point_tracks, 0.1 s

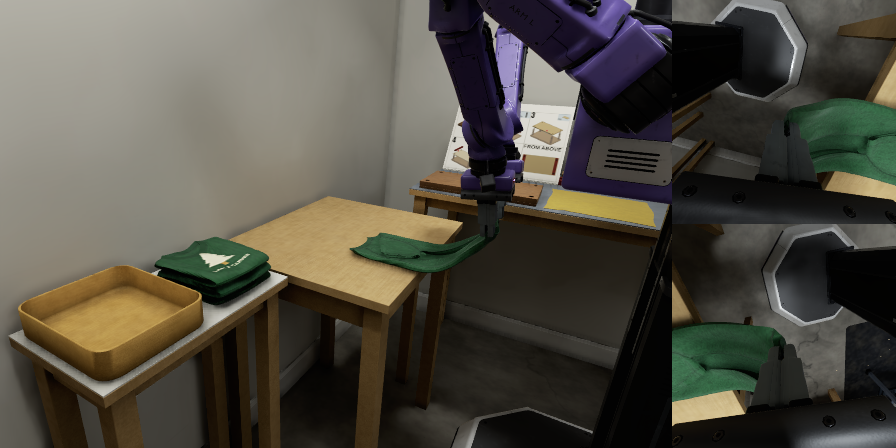R 377 -26 966, 0 99 17, 86 8 -50, 4. L 315 11 858, 14 91 39, -86 -8 50, 4. Base. Camera 1149, 4 -94 -34
0: (499.6, 160.1, 0.945)
1: (491.0, 211.7, 0.971)
2: (501.6, 212.4, 0.960)
10: (486.6, 172.8, 0.811)
11: (480.6, 227.6, 0.864)
12: (492.6, 228.6, 0.852)
base: (0.000, 0.000, 0.000)

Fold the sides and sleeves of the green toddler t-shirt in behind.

0: (499.2, 157.5, 0.945)
1: (494.7, 209.6, 0.966)
2: (503.9, 209.7, 0.956)
10: (486.1, 169.7, 0.812)
11: (484.8, 225.2, 0.860)
12: (495.0, 225.4, 0.850)
base: (0.000, 0.000, -0.001)
